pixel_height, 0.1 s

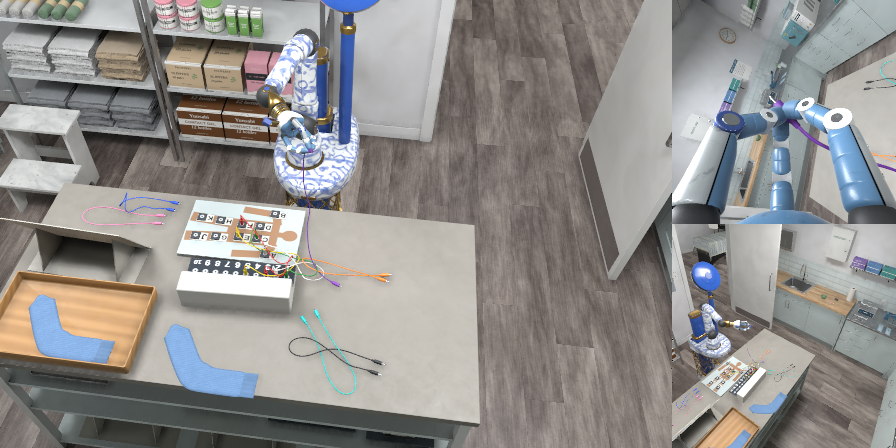R -65 1249 1355, 54 11 -84, -5 99 10, 0, tips 0 -5 143, 10 1 144, -9 1 145. Base. Camera 1796, 1 76 65, 100 -1 0

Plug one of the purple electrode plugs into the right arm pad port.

R306132603493500496518t500516489i474489480m527488478 B500500500
